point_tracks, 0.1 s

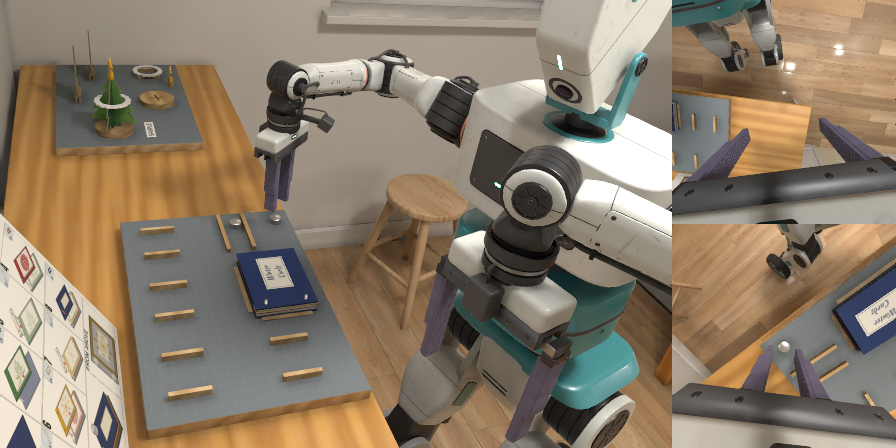R -122 -51 1345, -13 82 55, -44 45 -78, 38. L 153 179 733, -13 83 55, 56 52 -65, 128. Base. Camera 792, 12 -83 -55
0: (280.6, 146.5, 1.279)
1: (282.9, 192.4, 1.368)
2: (268.5, 204.4, 1.322)
10: (499.8, 301.5, 0.667)
11: (520.7, 430.5, 0.685)
12: (428.2, 341.1, 0.781)
base: (0.000, 0.000, 0.000)

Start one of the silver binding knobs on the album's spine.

0: (280.4, 156.1, 1.290)
1: (282.7, 201.0, 1.379)
2: (268.6, 213.3, 1.334)
10: (499.7, 301.6, 0.667)
11: (520.6, 430.5, 0.685)
12: (428.1, 341.1, 0.781)
